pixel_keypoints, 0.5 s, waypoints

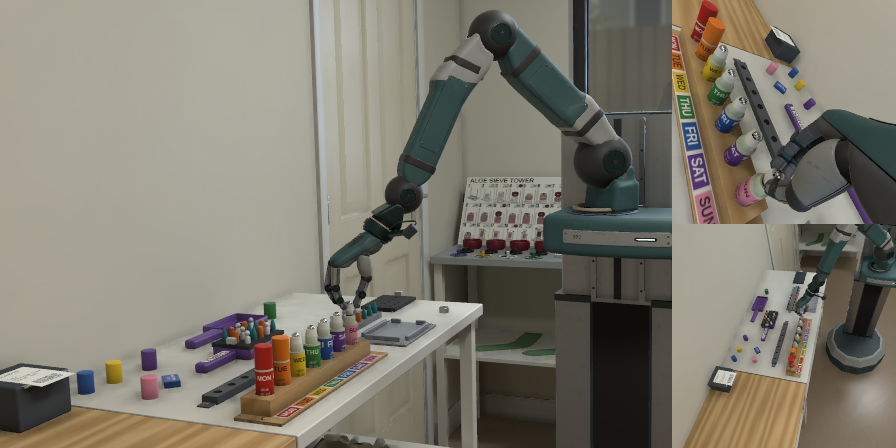R 27 153 1775, 1 99 12, -99 3 -16, 10, tips 15 35 124, 21 60 125, 4 60 125. Base. Camera 487, -4 -99 -12

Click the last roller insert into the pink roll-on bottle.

R513542502518632501508632502t503522491i499483493m500495498 B500500500
